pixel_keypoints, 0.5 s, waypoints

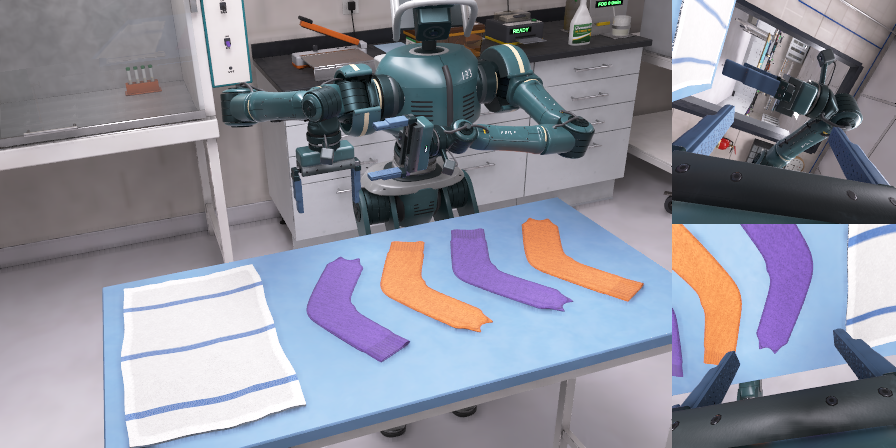R -16 -47 1417, 5 89 45, -95 18 -25, 110. L 86 -152 1436, -91 20 -37, 6 -81 -59, 110. Base. Camera 1648, -5 -89 -45

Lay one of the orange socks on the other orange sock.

R488384500 L572375516519330584517412512 B500500500
